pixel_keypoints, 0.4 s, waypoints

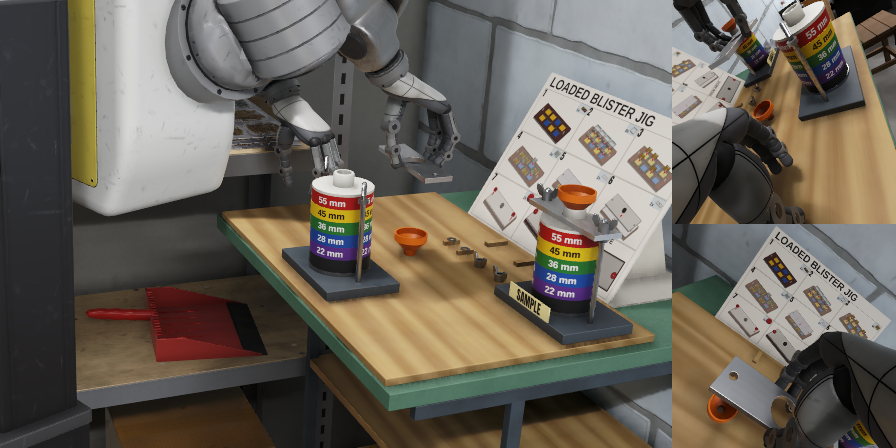R 119 -102 1722, -5 93 35, 91 -10 40, 40, tips 14 22 134, 25 79 135, 6 79 135, -11 79 131. L -58 -68 1917, -5 94 35, -80 -25 54, 45, tips 14 -20 134, 25 -81 136, 7 -81 135, -11 -82 131. Base. Camera 685, 6 -94 -34

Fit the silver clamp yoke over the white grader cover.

R533241471513361472541358469t501529492i499484496m500493498r500496499 L468337500450432501481446499t500500500i500500500m500500500r500500500 B500500500
